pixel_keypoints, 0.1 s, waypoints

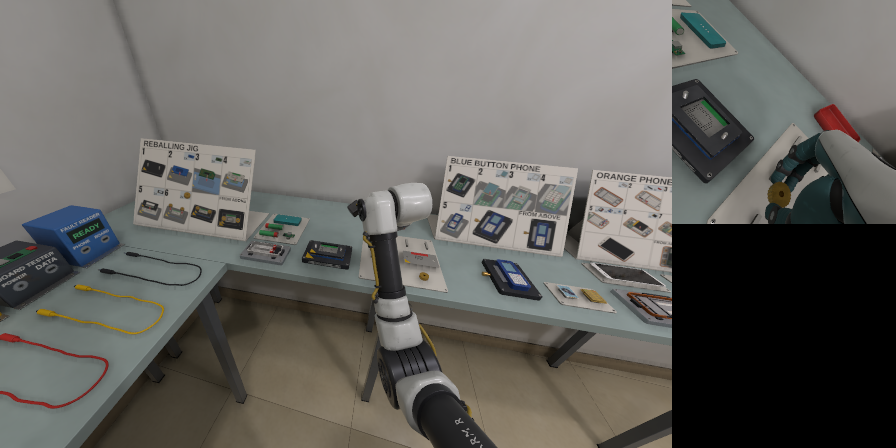R 109 67 629, -6 84 53, -5 -54 84, 18, tips 16 30 124, 24 63 126, 6 63 126, -10 42 56, -22 41 51. Base. Camera 461, 5 -84 -53

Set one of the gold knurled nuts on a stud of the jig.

R503466544498524552501518529t501518494i499492498m500490496r500500500l501499501 B500500500
